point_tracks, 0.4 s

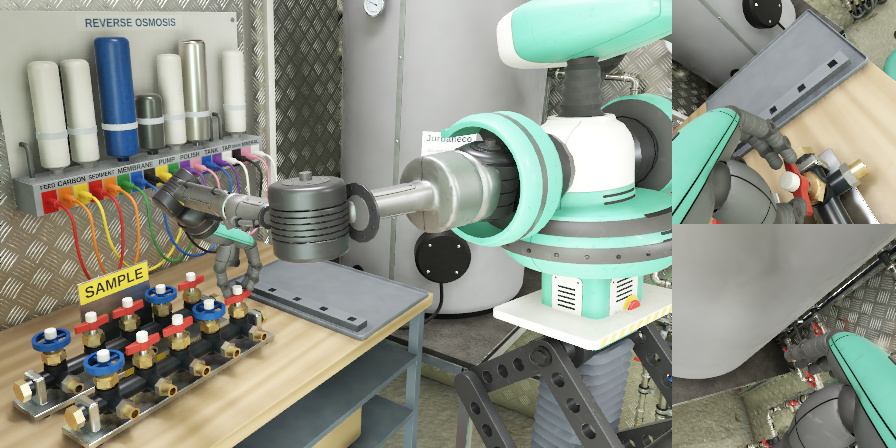R 550 -259 1385, -1 95 31, -13 -31 94, 96, tips 15 -12 123, 21 106 124, 4 106 125, -13 107 122, -28 104 102. L -177 113 1127, -1 95 32, -63 24 -74, 33, tips 15 -22 124, 24 -68 125, 6 -72 125, -10 -40 61, -22 -40 55. Base. Camera 597, 1 -95 -32
0: (591.1, 49.8, 1.347)
1: (597.6, 109.7, 1.330)
2: (571.1, 102.6, 1.439)
3: (0.015, -0.012, 0.123)
4: (0.021, 0.106, 0.124)
5: (0.004, 0.106, 0.125)
6: (-0.013, 0.107, 0.122)
7: (-0.028, 0.104, 0.102)
10: (234.0, 222.3, 1.089)
11: (225.7, 290.3, 1.107)
12: (247.6, 281.0, 1.147)
13: (0.015, -0.022, 0.124)
14: (0.024, -0.068, 0.125)
15: (0.006, -0.072, 0.125)
16: (-0.010, -0.040, 0.061)
17: (-0.022, -0.040, 0.055)
base: (0.000, 0.000, 0.000)

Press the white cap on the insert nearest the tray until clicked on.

0: (591.2, 49.8, 1.347)
1: (597.7, 109.7, 1.330)
2: (571.1, 102.6, 1.439)
10: (236.0, 212.0, 1.088)
11: (228.3, 279.8, 1.108)
12: (248.8, 271.4, 1.144)
13: (0.015, -0.023, 0.124)
15: (0.007, -0.069, 0.125)
16: (-0.010, -0.040, 0.066)
17: (-0.022, -0.040, 0.058)
